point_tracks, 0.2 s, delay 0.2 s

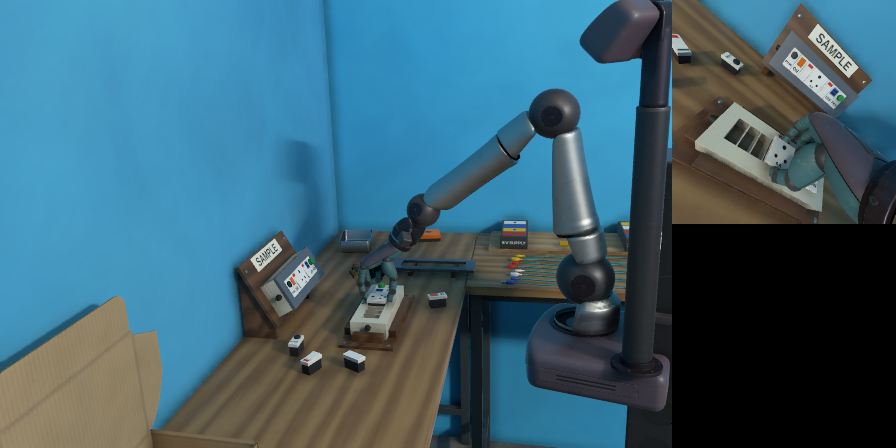R 99 171 1554, 7 96 27, -96 -1 27, 25, tips 15 19 124, 15 74 125, 6 45 63, -10 42 56, -22 42 51. Base. Camera 1465, -7 -96 -28
0: (374.1, 246.9, 1.522)
1: (386.1, 295.4, 1.548)
2: (367.4, 294.7, 1.560)
3: (0.015, 0.019, 0.124)
4: (0.015, 0.074, 0.125)
5: (0.006, 0.045, 0.063)
6: (-0.010, 0.042, 0.056)
7: (-0.022, 0.042, 0.051)
base: (0.000, 0.000, 0.000)

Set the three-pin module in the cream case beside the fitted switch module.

0: (373.9, 242.7, 1.519)
1: (386.4, 291.3, 1.545)
2: (366.7, 290.6, 1.557)
3: (0.015, 0.017, 0.124)
4: (0.015, 0.076, 0.125)
5: (0.006, 0.044, 0.063)
6: (-0.010, 0.042, 0.057)
